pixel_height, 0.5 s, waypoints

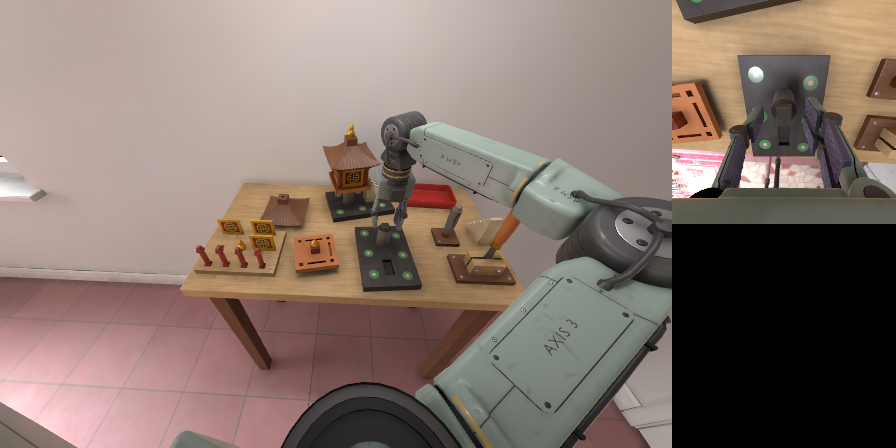R 138 439 480, 0 100 0, 100 0 4, 52. Base. Camera 547, 0 68 73, 100 0 0

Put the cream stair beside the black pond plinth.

R409207151 B500500500
